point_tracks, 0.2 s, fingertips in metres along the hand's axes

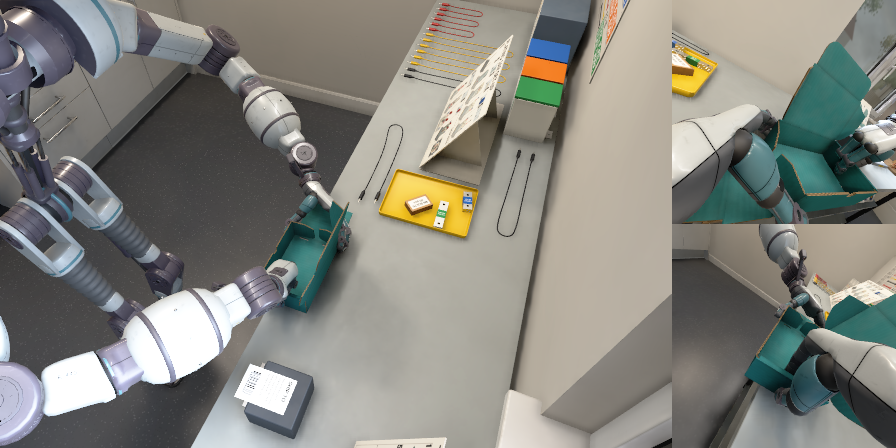R -133 185 1210, 2 62 78, 37 -73 57, 0, tips 22 44 152, 25 68 153, 9 56 77. L -65 42 1326, -33 93 -19, -93 -28 24, 119, tips 21 17 148, 30 -141 144, 6 -140 149. Base. Camera 1878, -1 -61 -79
0: (276.7, 270.5, 1.116)
1: (280.5, 299.6, 1.204)
2: (283.9, 293.1, 1.216)
3 thumb: (0.022, 0.044, 0.152)
4 index: (0.025, 0.068, 0.153)
5 middle: (0.009, 0.056, 0.077)
10: (325.7, 198.4, 1.349)
11: (288.6, 231.0, 1.343)
12: (334.8, 245.3, 1.309)
13 thumb: (0.021, 0.017, 0.148)
14 index: (0.030, -0.141, 0.144)
15 middle: (0.006, -0.140, 0.149)
base: (0.000, 0.000, 0.000)

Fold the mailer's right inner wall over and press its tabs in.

0: (275.7, 270.1, 1.116)
1: (279.2, 299.0, 1.204)
2: (282.7, 292.6, 1.216)
3 thumb: (0.024, 0.065, 0.145)
4 index: (0.028, 0.052, 0.147)
5 middle: (0.009, 0.055, 0.079)
10: (324.6, 197.9, 1.349)
11: (287.5, 230.4, 1.342)
12: (333.6, 244.8, 1.309)
13 thumb: (0.022, 0.017, 0.148)
14 index: (0.030, -0.140, 0.144)
15 middle: (0.005, -0.139, 0.149)
